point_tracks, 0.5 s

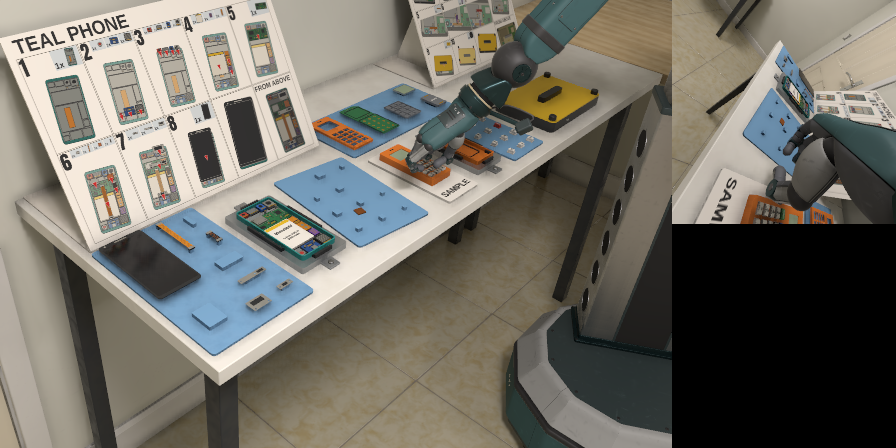R 164 -99 1277, -20 62 76, -88 23 -42, 10, tips 18 29 107, 18 65 108, 6 44 74. Base. Camera 1507, 7 -81 -58
0: (446.6, 119.6, 1.187)
1: (432.3, 166.6, 1.284)
2: (418.5, 169.9, 1.271)
3: (0.018, 0.029, 0.107)
4: (0.018, 0.065, 0.108)
5: (0.006, 0.044, 0.074)
base: (0.000, 0.000, 0.000)

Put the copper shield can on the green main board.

0: (423.9, 126.4, 1.172)
1: (410.6, 173.3, 1.270)
2: (396.3, 177.0, 1.256)
3: (0.018, 0.028, 0.107)
5: (0.006, 0.044, 0.073)
